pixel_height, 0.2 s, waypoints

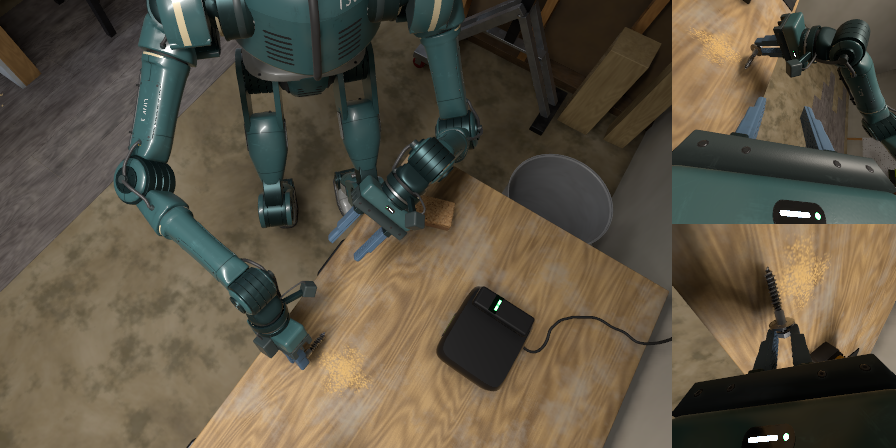R -65 894 89, 31 85 -43, 73 -50 -47, 18. L 28 758 274, -65 58 -50, -76 -50 41, 50. Camera 954, 1 92 38, 100 -1 0

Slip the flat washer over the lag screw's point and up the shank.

R298360042499498503482 L346244195500500500500
